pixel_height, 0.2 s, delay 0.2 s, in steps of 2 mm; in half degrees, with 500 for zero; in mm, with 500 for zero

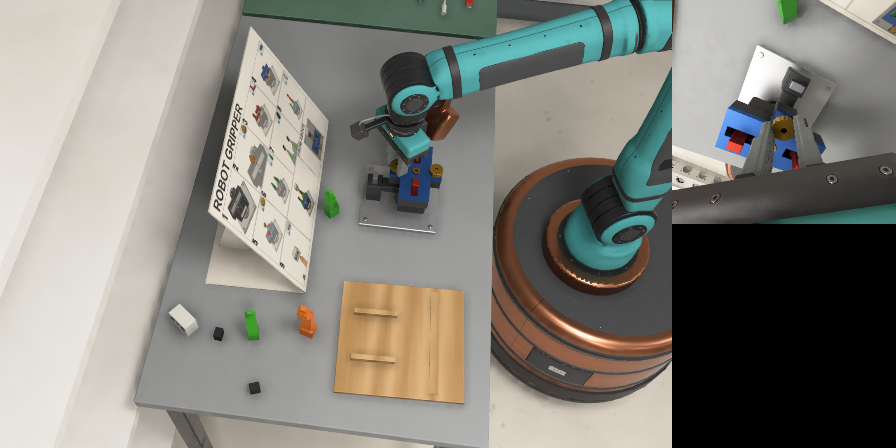R 135 1140 836, 0 100 0, -52 0 86, 23. Camera 2082, 1 85 52, 100 -2 0

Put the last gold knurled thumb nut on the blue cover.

R397163471500514500477
